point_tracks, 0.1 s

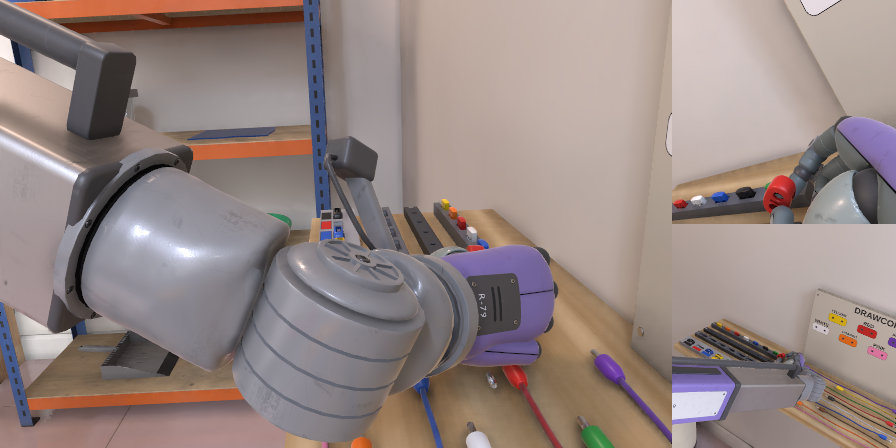R 108 40 426, 0 6 100, 100 -5 0, 0, tips 18 37 103, 19 60 104, 7 33 77, -8 29 70, -17 30 62. Base. Camera 212, -5 -96 -28
0: (518.7, 279.5, 0.306)
1: (455.4, 273.1, 0.426)
2: (480.0, 272.0, 0.426)
3: (0.018, 0.037, 0.103)
4: (0.019, 0.060, 0.104)
5: (0.007, 0.033, 0.077)
6: (-0.008, 0.029, 0.070)
7: (-0.017, 0.030, 0.062)
base: (0.000, 0.000, 0.000)

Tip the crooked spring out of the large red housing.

0: (518.0, 299.8, 0.307)
1: (454.1, 274.7, 0.427)
2: (479.3, 273.4, 0.427)
3: (0.019, 0.039, 0.102)
4: (0.020, 0.056, 0.102)
5: (0.007, 0.033, 0.076)
7: (-0.016, 0.031, 0.063)
